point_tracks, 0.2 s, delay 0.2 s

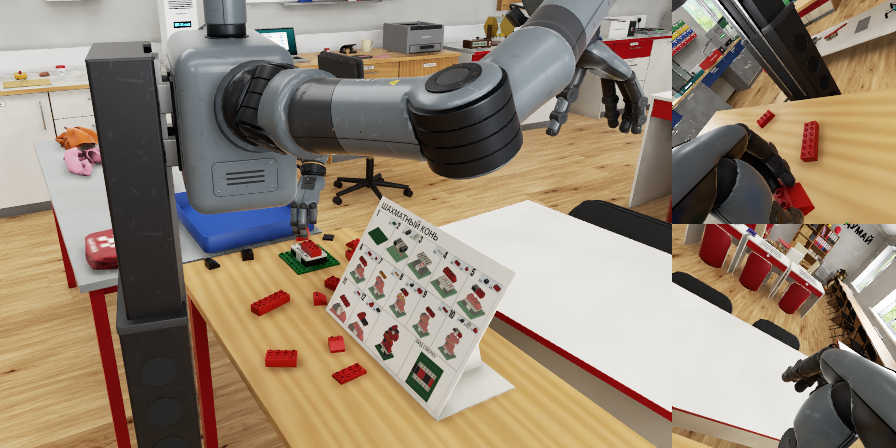R 381 -151 904, 0 91 41, 95 -12 27, 96, tips 17 -13 122, 29 106 123, 6 107 125, -18 107 121. L -84 13 1509, 1 92 39, 19 -39 90, 22, tips 17 -27 123, 25 -64 124, 6 -68 125, -13 -42 57. Base. Camera 760, 0 -91 -40
0: (600.6, 41.5, 0.856)
1: (553.8, 126.7, 0.889)
2: (618.1, 120.7, 0.920)
3: (0.017, -0.013, 0.122)
4: (0.029, 0.106, 0.123)
5: (0.006, 0.107, 0.125)
6: (-0.018, 0.107, 0.121)
10: (300.2, 183.3, 1.462)
11: (303.7, 224.9, 1.528)
12: (299.7, 231.6, 1.490)
13: (0.017, -0.027, 0.123)
14: (0.025, -0.064, 0.124)
15: (0.006, -0.068, 0.125)
16: (-0.013, -0.042, 0.057)
base: (0.000, 0.000, 0.000)

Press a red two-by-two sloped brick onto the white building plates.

0: (600.7, 41.8, 0.855)
1: (553.9, 126.9, 0.889)
2: (618.2, 120.9, 0.920)
10: (299.5, 177.2, 1.539)
11: (304.3, 218.5, 1.596)
12: (296.9, 221.5, 1.578)
13: (0.020, -0.055, 0.113)
14: (0.024, -0.054, 0.120)
15: (0.006, -0.049, 0.116)
16: (-0.013, -0.041, 0.057)
